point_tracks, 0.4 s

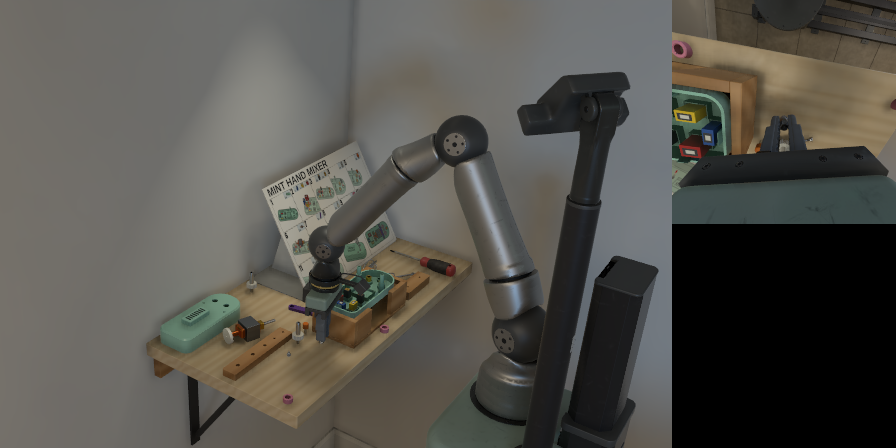R -29 241 1834, -4 89 45, -34 41 -85, 11. Base. Camera 1080, 4 -89 -44
0: (323.8, 285.4, 1.780)
1: (324.1, 328.6, 1.847)
2: (319.2, 335.9, 1.821)
base: (0.000, 0.000, 0.000)

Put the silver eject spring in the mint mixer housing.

0: (335.7, 245.9, 1.779)
1: (336.2, 292.3, 1.840)
2: (330.6, 295.9, 1.825)
